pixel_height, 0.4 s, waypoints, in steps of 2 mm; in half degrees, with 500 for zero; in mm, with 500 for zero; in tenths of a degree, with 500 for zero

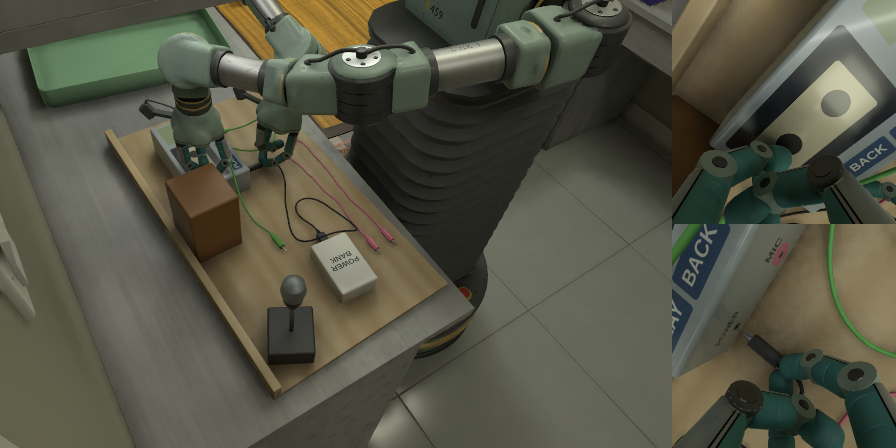R -74 766 753, -27 94 -22, 72 35 60, 12, tips 0 29 103, 6 1 143, -7 1 143. L -183 724 682, 0 100 0, -32 0 95, 23, tips 0 -28 102, -6 -6 140, -7 -22 140. Base. Camera 1578, 8 79 61, 100 -10 0

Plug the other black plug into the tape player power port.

R261160406500500500498t500499499i489498493m511499493 L203167427500500500499t500500500i500500500m499500501 B500500500
